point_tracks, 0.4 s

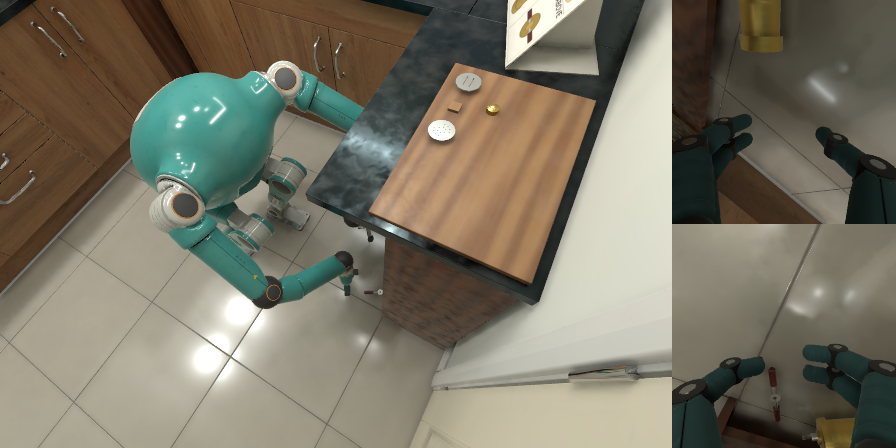R 50 230 1372, 11 44 89, 3 -90 44, 36, tips 0 -27 130, 12 26 131, -12 26 130. L 172 1 1415, 47 10 88, -87 23 44, 70, tips 0 44 145, 12 -43 146, -12 -43 146. Base. Camera 1407, -11 -44 -89
0: (344.9, 271.1, 1.265)
1: (347.4, 287.4, 1.360)
2: (347.6, 273.8, 1.385)
3: (0.000, -0.027, 0.130)
4: (0.012, 0.026, 0.131)
5: (-0.012, 0.026, 0.130)
10: (365.2, 220.0, 1.310)
11: (366.7, 225.6, 1.435)
12: (386.8, 220.7, 1.396)
13: (0.000, 0.044, 0.145)
14: (0.012, -0.043, 0.146)
15: (-0.012, -0.043, 0.146)
base: (0.000, 0.000, 0.000)

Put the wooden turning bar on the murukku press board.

0: (344.9, 271.1, 1.266)
1: (347.5, 287.5, 1.360)
2: (347.6, 273.8, 1.385)
10: (365.2, 220.0, 1.310)
11: (366.7, 225.6, 1.435)
12: (386.9, 220.7, 1.396)
base: (0.074, 0.013, 0.000)
